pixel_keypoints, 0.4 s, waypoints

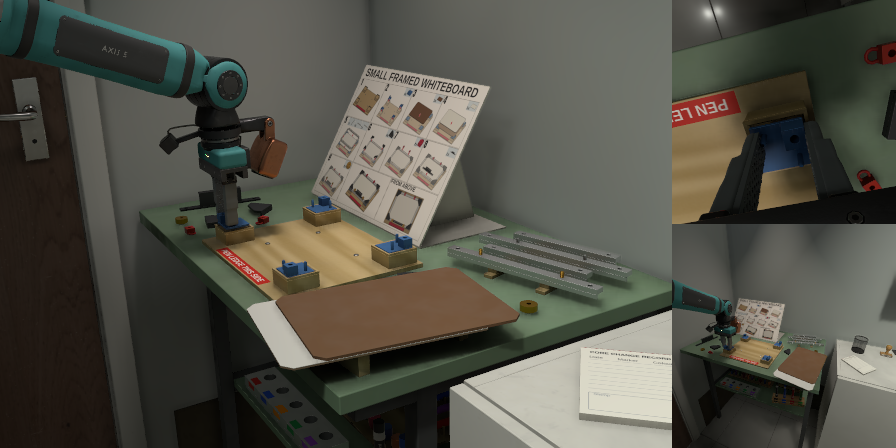R -185 -16 1356, 4 95 31, -47 -26 85, 32. Base. Camera 1258, -5 -95 -32

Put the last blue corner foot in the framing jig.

R385387501395493504387484498 B500500500
